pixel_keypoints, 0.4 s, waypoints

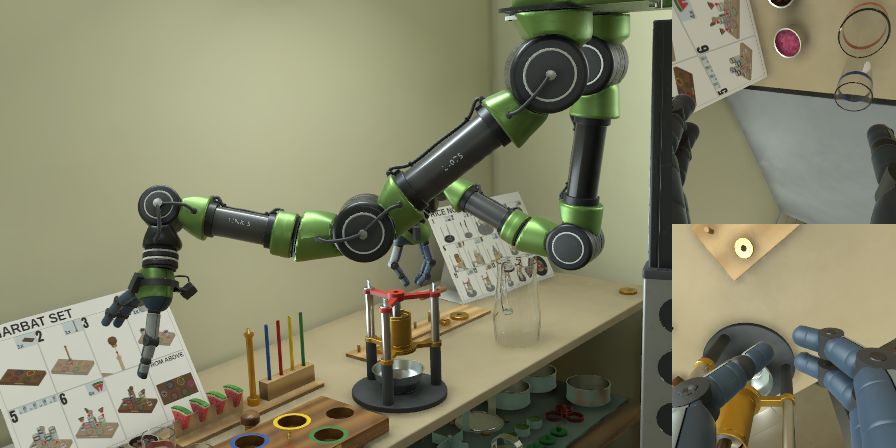R 179 130 1996, 5 98 19, 96 -10 25, 14, tips 0 -16 145, 12 15 146, -12 15 146. L -354 203 1449, -44 86 25, 52 48 -71, 126, tips 0 75 145, 12 -74 147, -12 -74 147. Base. Camera 744, -5 -98 -20

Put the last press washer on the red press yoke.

R588531578581600582598601574t500500500i500500500m500500500 L320588500308714500278641500 B500500500
